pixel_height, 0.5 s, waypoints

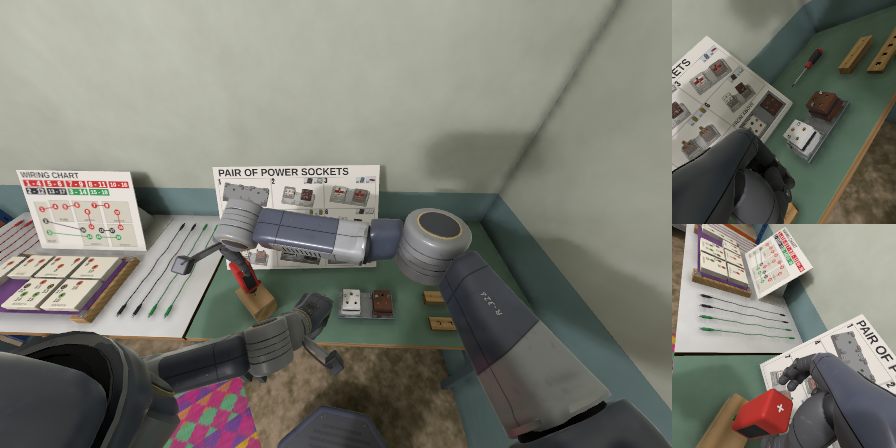R -246 462 333, 0 100 3, -72 -2 69, 62, tips 15 8 125, 23 85 126, 6 85 126, -10 40 66, -22 40 58. L -34 581 229, 4 100 8, -44 9 -89, 0, tips 21 -44 80, 18 -47 124, 6 -44 74, -10 -40 66, -22 -38 60. Base. Camera 692, 0 70 71, 100 0 0

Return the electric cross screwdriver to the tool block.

R240273279500500500500t500500500i500500500m500500500r500500500l501499502 L322322111t500499500i500499501r500500500l500500500
